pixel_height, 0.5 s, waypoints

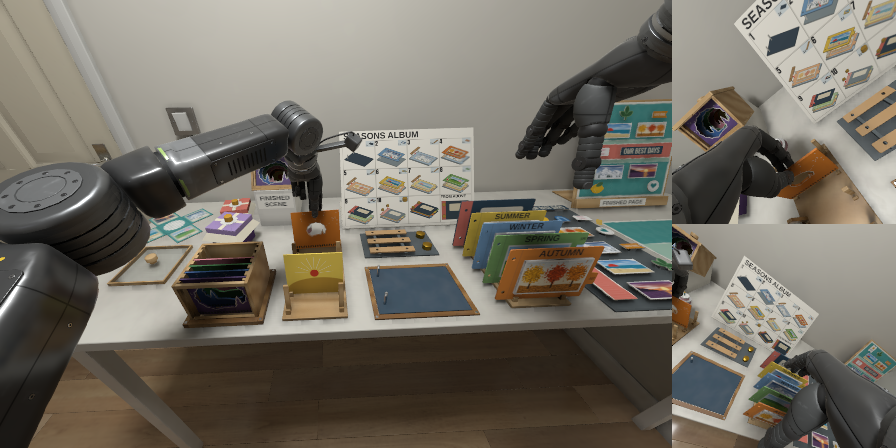R 291 109 314, 0 100 0, 11 0 99, 96, tips 15 -12 123, 21 106 124, 4 106 125, -13 107 122, -28 104 102. L -59 285 505, 0 99 -14, 4 -14 -99, 0, tips 15 -41 124, 23 -54 125, 6 -54 126, -10 -41 62, -21 -40 56. Base. Camera 415, -1 54 84, 100 2 0

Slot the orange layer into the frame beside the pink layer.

R550162306500500500500 L304174231520505503500t501485495i499506498m500507497r500499494l500499496 B500500500
